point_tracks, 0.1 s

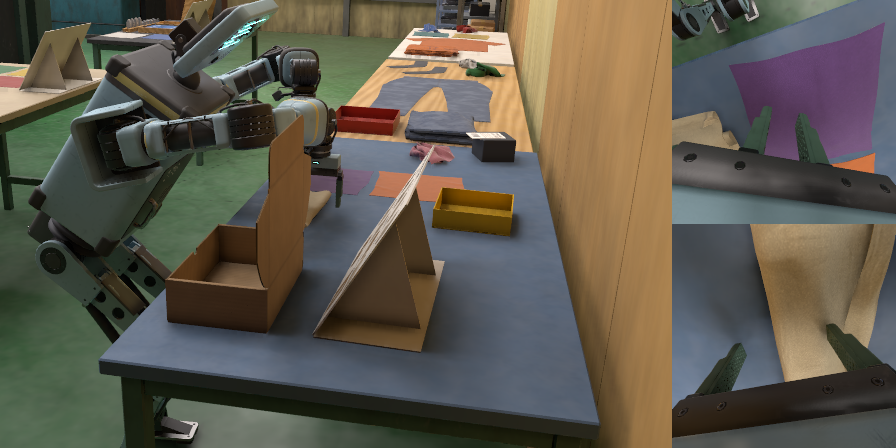R -49 -61 2009, -3 94 33, -98 -9 16, 100. L -97 -225 2236, -4 94 34, 65 -24 72, 31. Base. Camera 662, 3 -94 -34
0: (316.9, 153.7, 1.969)
1: (338.8, 201.1, 2.000)
2: (292.9, 197.1, 2.019)
10: (302.0, 102.4, 2.195)
11: (307.0, 142.7, 2.254)
12: (294.9, 145.5, 2.218)
base: (0.000, 0.000, 0.000)

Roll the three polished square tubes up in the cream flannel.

0: (316.6, 153.6, 1.969)
1: (336.8, 201.0, 2.001)
2: (294.1, 197.2, 2.018)
10: (302.0, 102.4, 2.195)
11: (307.0, 142.7, 2.254)
12: (294.9, 145.6, 2.218)
